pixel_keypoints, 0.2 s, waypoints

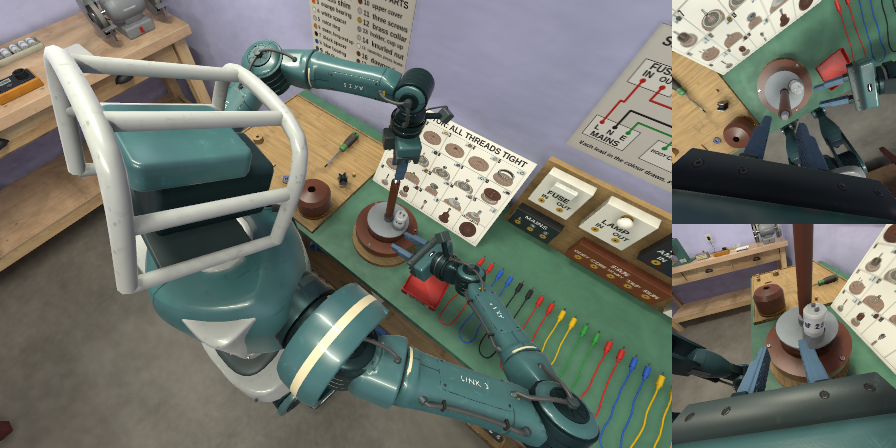R 180 50 864, -57 -37 73, 75 -60 28, 40. L 148 -134 757, 3 52 85, 5 85 -52, 35. Base. Camera 928, -3 -52 -85

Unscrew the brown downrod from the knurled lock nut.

R597559533556529520572512518 L569357501563428501559402501
